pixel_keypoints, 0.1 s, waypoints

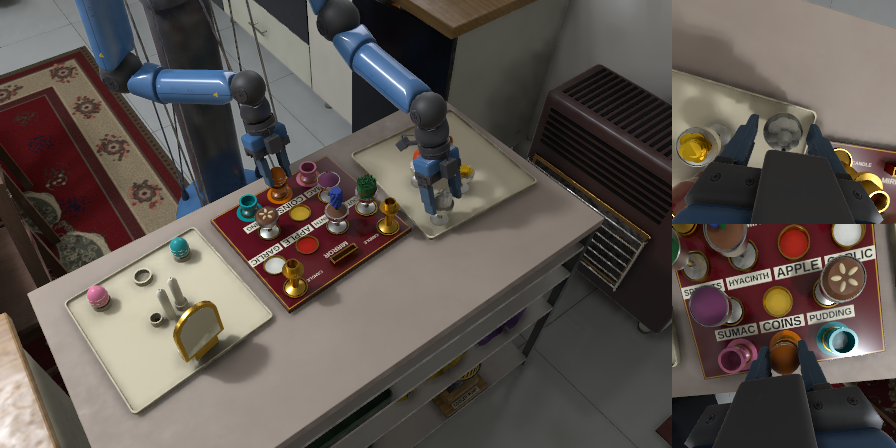R -138 -113 1338, 22 80 56, -78 49 -38, 39. L 243 -54 1286, 24 81 54, -79 49 -38, 69. Base. Camera 1029, -2 -64 -77

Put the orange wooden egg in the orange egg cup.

R426361504450422502433436504 L597401507590482507618455506 B500500500
